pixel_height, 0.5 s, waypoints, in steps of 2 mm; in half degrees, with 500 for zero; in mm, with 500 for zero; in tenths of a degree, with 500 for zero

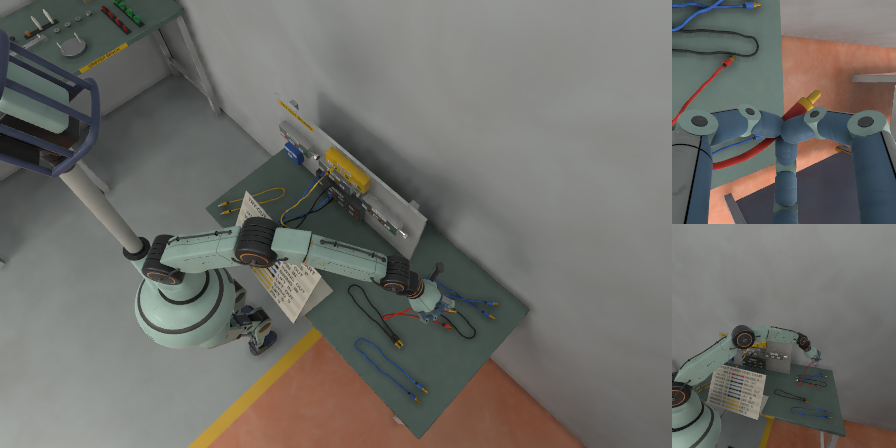R 281 1182 281, 61 78 -17, 18 -34 -92, 2, tips 0 -9 133, 5 3 129, -8 7 133. Base. Camera 2278, -2 90 43, 100 2 0

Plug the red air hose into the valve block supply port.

R441299579500492498498t500507496i497498499m509493493 B500500500
